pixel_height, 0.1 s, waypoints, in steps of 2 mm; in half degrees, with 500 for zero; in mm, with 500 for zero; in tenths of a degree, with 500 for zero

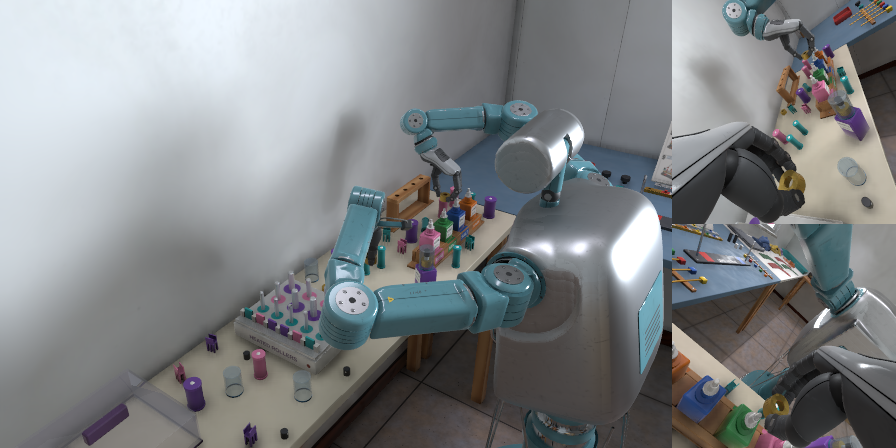R 286 801 1522, 0 100 0, 77 0 -64, 20, tips 14 29 124, 24 63 125, 6 63 125. L 62 792 1204, 0 100 0, 0 0 -100, 19, tips 16 -28 124, 24 -63 125, 6 -62 125. Base. Camera 1784, -1 50 86, 100 2 0

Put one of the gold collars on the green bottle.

R444199482500501501486t501521493i498489497m500491496 L370255496499500500486t501478493i498510497m500510496 B500500500
